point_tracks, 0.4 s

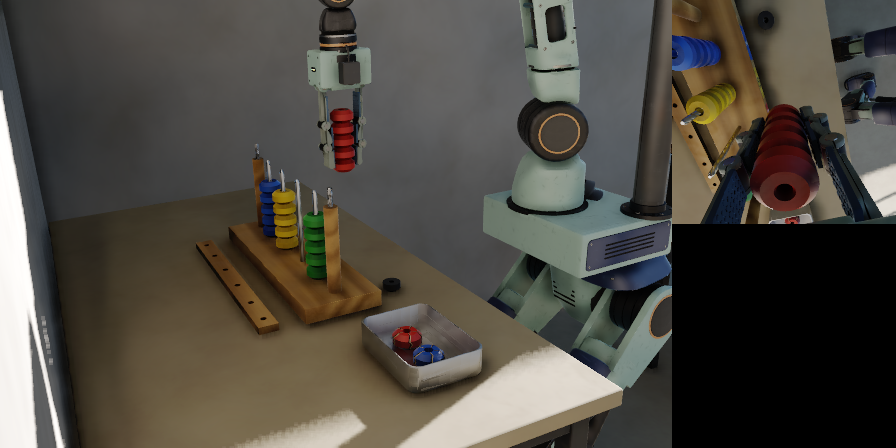R 12 -126 1189, 4 94 34, 91 -18 38, 40. Base. Camera 484, -5 -94 -34
0: (339.0, 84.9, 1.148)
1: (326.7, 155.0, 1.178)
2: (356.8, 150.3, 1.200)
base: (0.000, 0.000, 0.000)

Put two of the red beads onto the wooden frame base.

0: (301.3, 72.4, 1.077)
1: (290.7, 147.1, 1.107)
2: (320.3, 142.8, 1.128)
